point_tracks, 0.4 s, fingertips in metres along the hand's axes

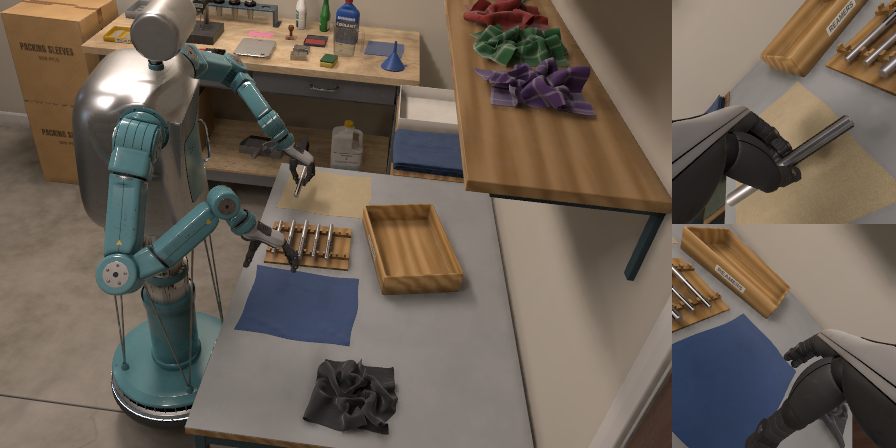R -166 102 1510, -6 80 59, 100 4 5, 96, tips 15 -12 123, 21 106 124, 4 106 125. L -117 -146 2026, -6 80 59, -99 -10 3, 5, tips 15 -36 125, 22 -56 126, 4 -54 126. Base. Camera 1960, 6 -80 -59
0: (268.8, 225.2, 1.439)
1: (245.8, 262.4, 1.508)
2: (292.0, 264.1, 1.513)
3 thumb: (0.015, -0.012, 0.123)
4 index: (0.021, 0.106, 0.124)
5 middle: (0.004, 0.106, 0.125)
10: (301.5, 148.8, 1.955)
11: (296.8, 179.6, 2.027)
12: (304.1, 180.3, 2.026)
13 thumb: (0.015, -0.036, 0.125)
14 index: (0.022, -0.056, 0.126)
15 middle: (0.004, -0.054, 0.126)
base: (0.000, 0.000, 0.000)

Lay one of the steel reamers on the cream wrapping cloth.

0: (268.8, 225.3, 1.439)
1: (245.8, 262.5, 1.508)
2: (292.0, 264.2, 1.513)
10: (299.6, 146.0, 1.977)
11: (295.5, 176.5, 2.049)
12: (301.7, 177.1, 2.048)
13 thumb: (0.015, -0.038, 0.124)
14 index: (0.021, -0.055, 0.125)
15 middle: (0.004, -0.053, 0.124)
